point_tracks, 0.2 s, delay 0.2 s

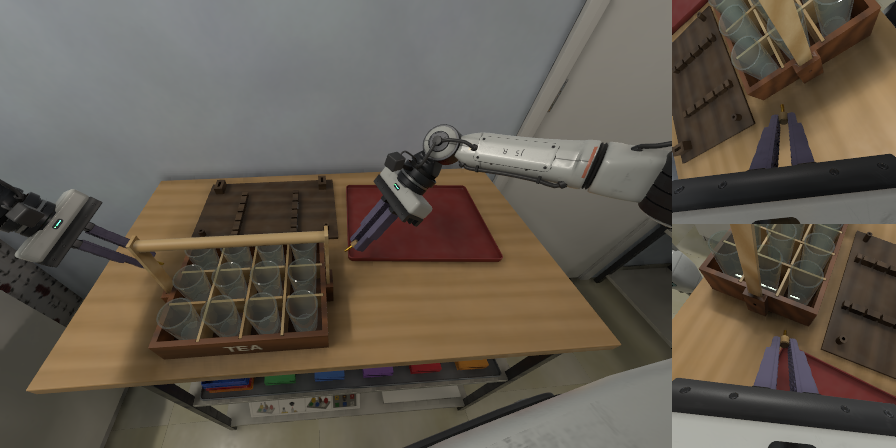R 52 40 593, -55 70 45, -32 -68 66, 14. L -408 74 564, 50 48 72, -22 88 -43, 14. Base. Head -17 46. Camera 522, 0 -70 -72
0: (393.3, 201.3, 0.538)
1: (361.2, 246.4, 0.582)
2: (355.6, 235.5, 0.604)
10: (75.2, 232.1, 0.477)
11: (139.1, 265.1, 0.557)
12: (147.4, 250.3, 0.571)
base: (0.000, 0.000, 0.000)
head: (-0.300, 0.798)

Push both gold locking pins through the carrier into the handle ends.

0: (405.5, 222.6, 0.537)
1: (361.8, 260.4, 0.565)
2: (358.4, 251.0, 0.586)
10: (60.5, 258.0, 0.471)
11: (135.6, 281.5, 0.538)
12: (141.1, 268.2, 0.551)
head: (-0.297, 0.798)
